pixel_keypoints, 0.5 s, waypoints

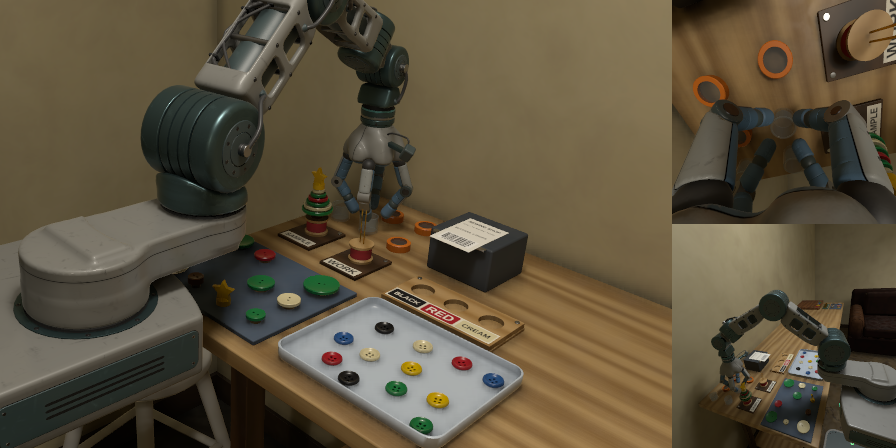R 61 -30 1364, -6 91 40, -97 -16 20, 39, tips 0 -30 156, 28 0 156, 0 28 156, -28 0 156. Base. Camera 560, 6 -91 -40

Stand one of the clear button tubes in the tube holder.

R538395505550491505515483506t500497501i505500502m500505502r495500502 B500500500
